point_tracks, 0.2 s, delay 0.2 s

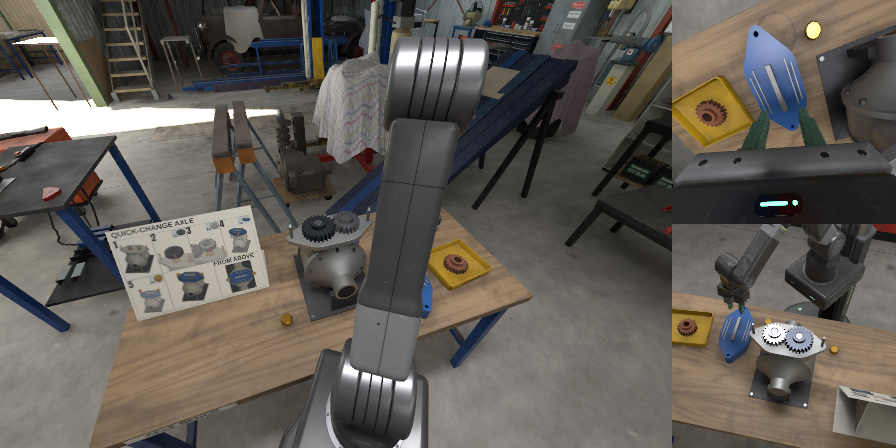R 233 61 796, 0 75 66, -100 3 -4, 40. Camera 793, 0 -75 -67
0: (419.2, 212.5, 0.717)
1: (420.1, 242.3, 0.798)
2: (401.1, 243.0, 0.795)

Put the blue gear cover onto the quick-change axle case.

0: (417.0, 238.4, 0.786)
1: (417.3, 261.6, 0.872)
2: (401.4, 265.6, 0.859)
